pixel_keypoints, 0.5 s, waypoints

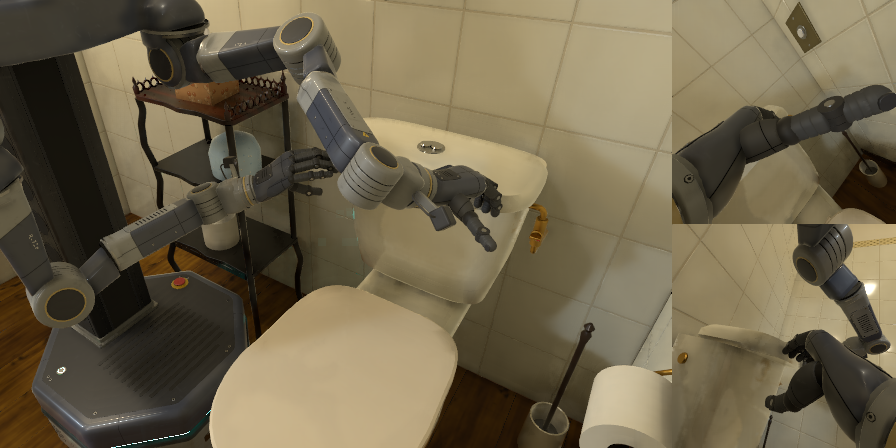R -24 -96 948, 92 13 37, 37 -63 -68, 73, tips 15 2 124, 19 90 125, 4 91 125, -12 91 122, -27 91 108. L 222 -1 764, 40 60 69, -78 62 -10, 68, tips 122 -1 31, 21 -86 126, 4 -82 126, -12 -81 122, -27 -75 109. Camera 736, 0 -82 -58

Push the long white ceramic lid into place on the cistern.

R441398533488438532507388531t500500500i503500501m500500500r500500500l499500500 L626407540622504537660458536t500501500m500500500r496493500l501500500
